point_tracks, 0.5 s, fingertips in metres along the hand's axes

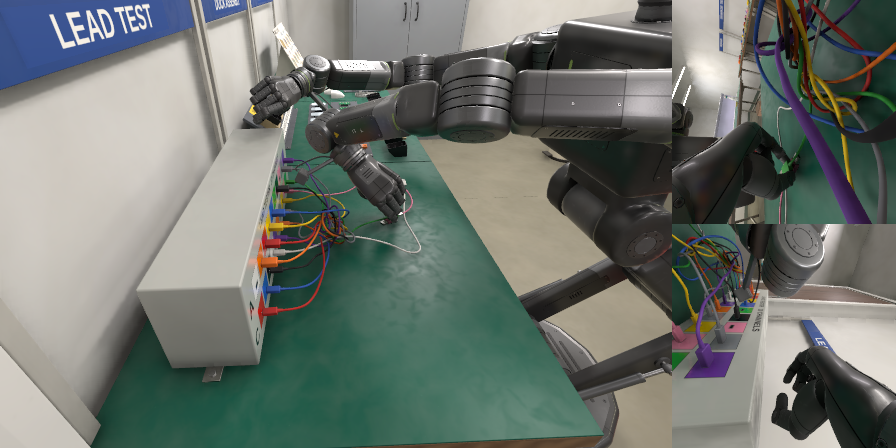R -185 -223 773, -81 59 -1, 16 20 -97, 6, tips 17 32 106, 18 62 108, 6 43 74, -10 40 66, -21 39 59. L 118 -19 760, 50 54 67, -46 -49 74, 2, tips 15 -34 124, 16 -58 125, 6 -44 70, -10 -40 61, -21 -40 56. Base. Camera 431, -2 -83 -56
0: (295.0, 89.8, 0.774)
1: (251.5, 122.2, 0.786)
2: (250.6, 121.3, 0.761)
3 thumb: (0.017, 0.032, 0.106)
4 index: (0.018, 0.062, 0.108)
5 middle: (0.006, 0.043, 0.074)
6 ring: (-0.010, 0.040, 0.066)
7 little: (-0.021, 0.039, 0.059)
10: (365.0, 179.3, 0.679)
11: (386.4, 211.7, 0.768)
12: (392.3, 216.5, 0.751)
13 thumb: (0.015, -0.034, 0.124)
14 index: (0.016, -0.058, 0.125)
15 middle: (0.006, -0.044, 0.070)
16 ring: (-0.010, -0.040, 0.061)
17 little: (-0.021, -0.040, 0.056)
base: (0.000, 0.000, 0.000)

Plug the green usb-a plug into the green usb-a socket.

3 thumb: (0.017, 0.031, 0.107)
5 middle: (0.006, 0.043, 0.073)
10: (364.8, 177.8, 0.678)
11: (386.6, 210.6, 0.766)
12: (391.9, 215.0, 0.751)
13 thumb: (0.018, -0.061, 0.113)
14 index: (0.021, -0.033, 0.113)
15 middle: (0.006, -0.044, 0.064)
16 ring: (-0.010, -0.041, 0.057)
17 little: (-0.021, -0.041, 0.052)
